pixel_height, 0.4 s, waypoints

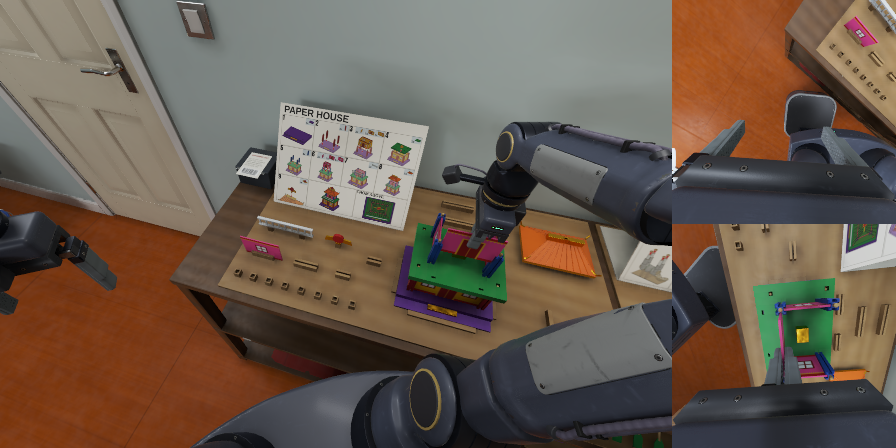R 274 486 352, 0 100 -1, 29 1 96, 2. L -367 366 182, 0 100 0, 96 0 29, 110. Base. Camera 728, 0 78 63, 100 0 0

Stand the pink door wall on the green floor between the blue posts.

R465252196500500500498 L057290362
